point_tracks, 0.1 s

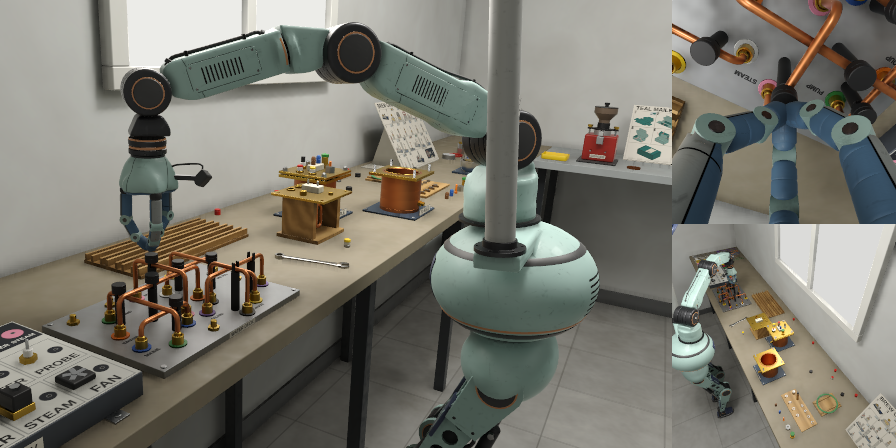R -315 30 1015, -5 96 28, -47 22 -85, 0, tips 0 -4 146, 4 4 147, -6 4 146. Base. Camera 1306, 5 -96 -28
0: (147.5, 171.5, 0.982)
1: (154.2, 239.3, 1.024)
2: (145.6, 242.2, 1.007)
3: (0.000, -0.004, 0.146)
4: (0.004, 0.004, 0.147)
5: (-0.006, 0.004, 0.146)
base: (0.000, 0.000, 0.000)

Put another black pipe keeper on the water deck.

0: (148.6, 168.0, 0.984)
1: (162.8, 233.3, 1.042)
2: (138.6, 241.4, 0.994)
3: (0.000, 0.019, 0.129)
4: (-0.025, -0.015, 0.119)
5: (0.022, -0.012, 0.120)
